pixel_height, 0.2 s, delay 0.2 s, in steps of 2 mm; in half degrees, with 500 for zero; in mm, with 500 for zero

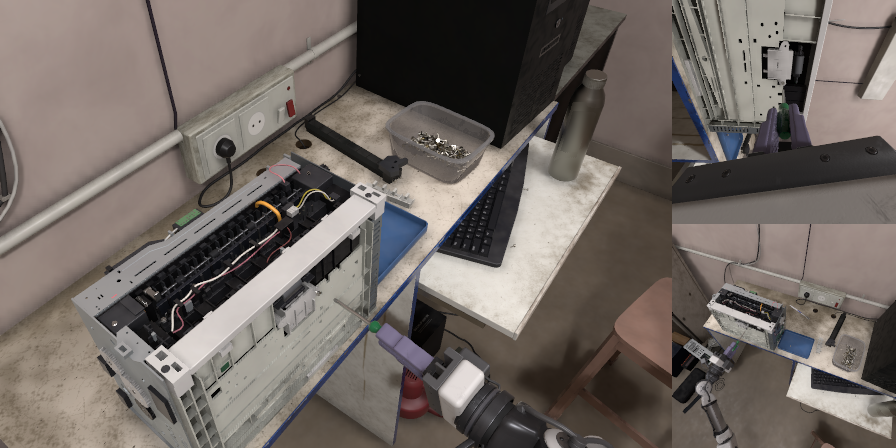R 59 575 387, -71 -2 70, -19 -96 -22, 15. Camera 1521, -1 70 71, 100 1 0

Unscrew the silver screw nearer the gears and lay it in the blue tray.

R388337473481500516485
